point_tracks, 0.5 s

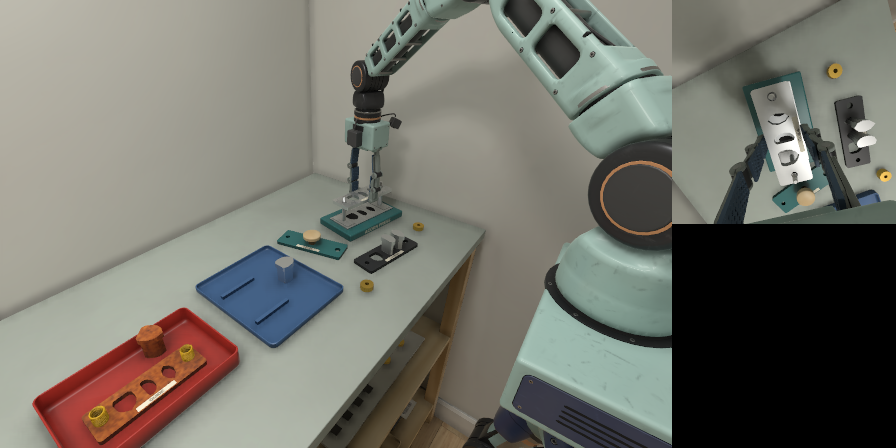R 72 -89 961, -1 86 51, 67 38 -64, 57. Base. Camera 514, 1 -86 -52
0: (364.9, 144.3, 0.900)
1: (352.2, 184.2, 0.986)
2: (373.3, 193.8, 0.937)
base: (0.000, 0.000, 0.000)

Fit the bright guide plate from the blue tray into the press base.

0: (364.6, 154.6, 0.914)
1: (353.2, 193.6, 0.996)
2: (371.6, 202.4, 0.953)
base: (0.000, 0.000, -0.001)
